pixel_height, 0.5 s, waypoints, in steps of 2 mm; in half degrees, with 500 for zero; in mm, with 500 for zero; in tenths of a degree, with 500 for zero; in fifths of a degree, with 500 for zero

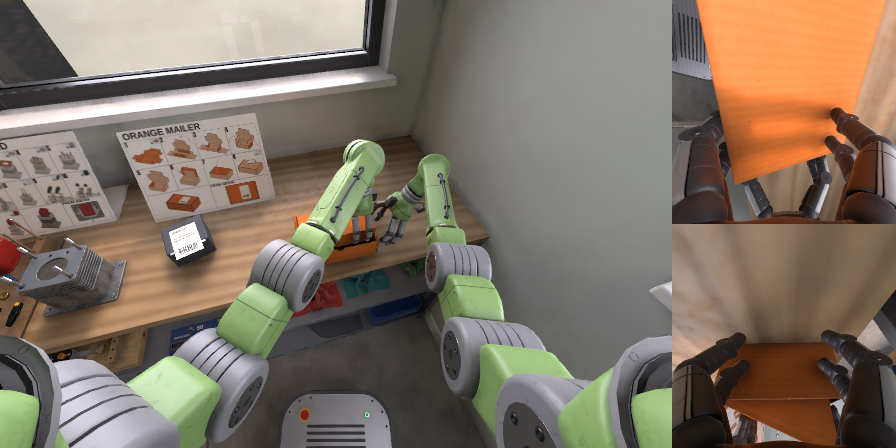R 140 680 511, -48 87 -12, 24 0 -97, 84, tips 18 -50 147, 18 50 147, -18 49 147, -18 -50 146. L 60 619 483, -1 100 4, -24 -4 97, 96, tips 19 59 147, 18 -53 149, -18 -54 149, -18 59 147. Base. Head 0 52. Camera 1566, 0 79 62, 100 0 0

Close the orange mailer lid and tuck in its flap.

R377228442500500500501t500500500i500500500m500502500r500501501 L355227467498500500530t499515498i500483498m500483498r500514500 B500500500
